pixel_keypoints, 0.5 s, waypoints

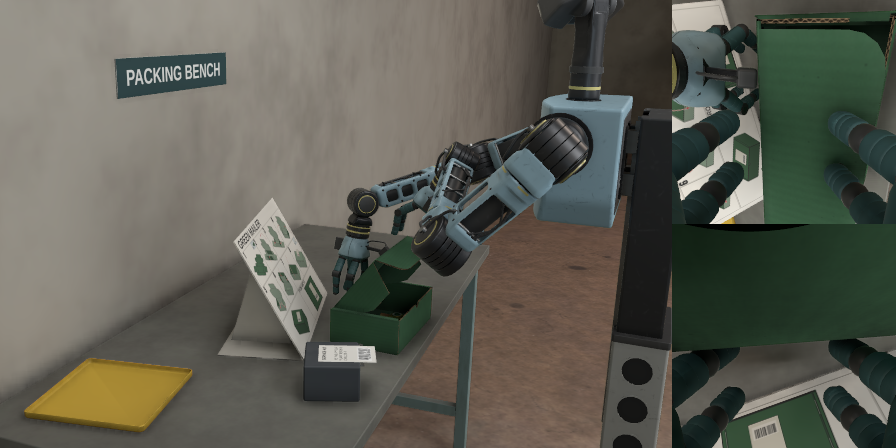R 31 162 1881, -16 98 14, -38 7 -92, 51, tips 19 -34 131, 19 34 131, -19 33 131, -19 -33 131. L 175 30 1769, -47 78 42, 78 59 -21, 51, tips 19 33 131, 19 -34 131, -19 -34 131, -19 34 131. Base. Camera 1493, 2 -97 -26

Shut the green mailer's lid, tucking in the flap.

R519525500516592502505598498t500500500i500500500m500500500r500500500 L599479504586554504560524505t500501501i500500500m500500500r500500500 B500500500
